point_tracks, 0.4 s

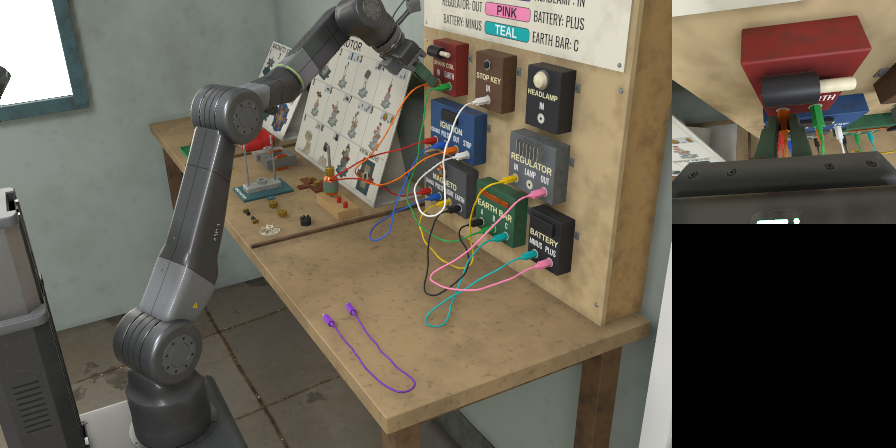R 204 -316 1524, 69 50 53, 39 36 -85, 13. Base. Camera 1541, -6 -91 -42
0: (392.6, 44.2, 1.461)
1: (424.1, 77.5, 1.539)
2: (431.8, 80.3, 1.510)
base: (0.000, 0.000, 0.000)

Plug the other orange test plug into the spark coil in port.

0: (397.7, 44.1, 1.466)
1: (430.7, 77.0, 1.538)
2: (435.4, 78.7, 1.521)
